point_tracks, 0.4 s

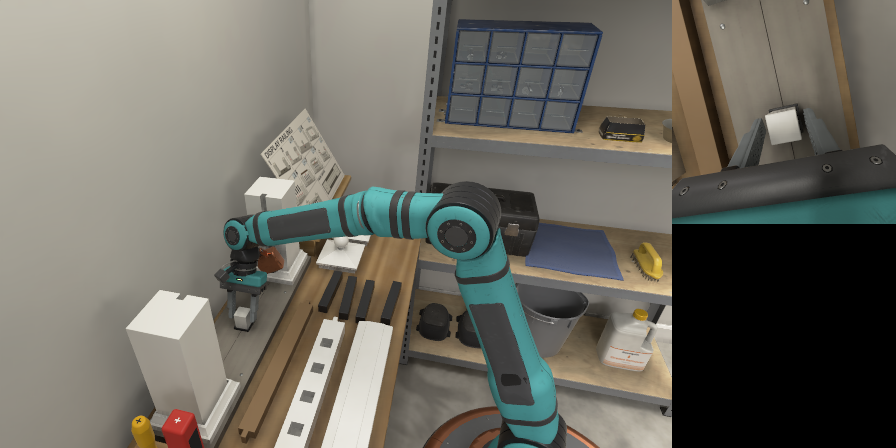R -245 238 1174, -7 97 23, -97 -13 22, 50. Base. Camera 1637, -1 -84 -54
0: (242.9, 270.5, 1.146)
1: (253.9, 316.1, 1.166)
2: (229.5, 311.5, 1.182)
base: (0.000, 0.000, 0.000)

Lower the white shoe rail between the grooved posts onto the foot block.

0: (241.4, 261.9, 1.127)
1: (257.1, 309.0, 1.145)
2: (223.8, 302.9, 1.166)
